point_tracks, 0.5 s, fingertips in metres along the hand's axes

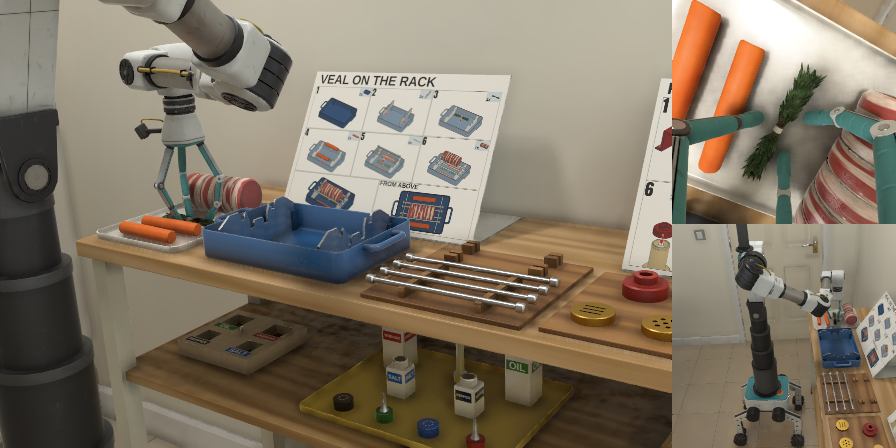R -278 -14 1660, 7 96 28, 66 -25 71, 48, tips 0 -31 199, 26 15 199, -26 15 200. Base. Camera 1251, -6 -96 -28
0: (184.3, 154.9, 1.627)
1: (177.6, 220.1, 1.636)
2: (204.8, 211.5, 1.685)
3 thumb: (0.000, -0.031, 0.199)
4 index: (0.026, 0.015, 0.199)
5 middle: (-0.026, 0.015, 0.200)
base: (0.000, 0.000, 0.000)

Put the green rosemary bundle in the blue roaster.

0: (184.3, 154.9, 1.627)
1: (180.1, 219.3, 1.641)
2: (202.5, 212.2, 1.680)
3 thumb: (0.000, -0.026, 0.199)
4 index: (0.020, 0.012, 0.198)
5 middle: (-0.020, 0.012, 0.199)
